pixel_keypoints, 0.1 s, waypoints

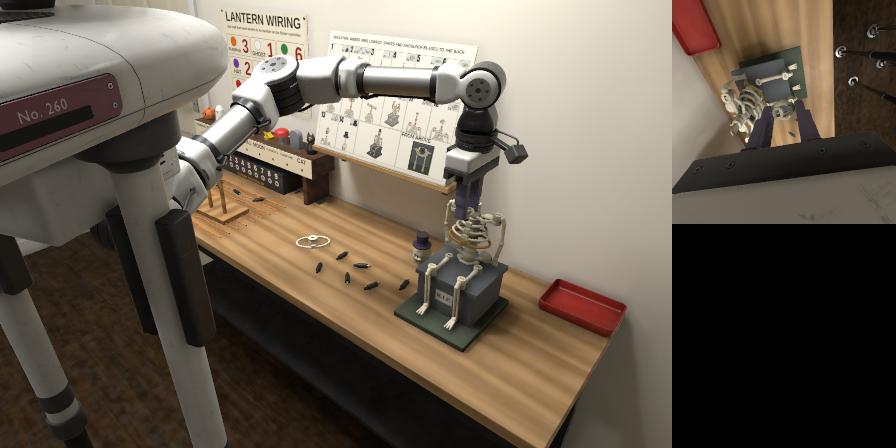R 240 -28 859, 3 87 50, -69 38 -62, 31. Base. Camera 1482, -2 -87 -50

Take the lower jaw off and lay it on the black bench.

R648448486645531485633545488 B500500500
